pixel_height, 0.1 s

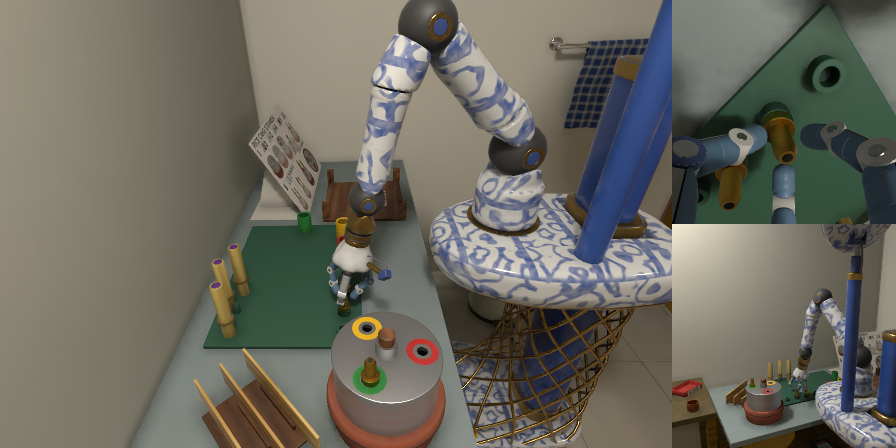R -12 622 666, -22 97 -6, -94 -23 -25, 30, tips 0 -23 146, 20 11 147, -20 11 147. Camera 692, -3 54 84, 100 5 0

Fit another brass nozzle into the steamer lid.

R344296063500500500491t500504501i495497500m505497500
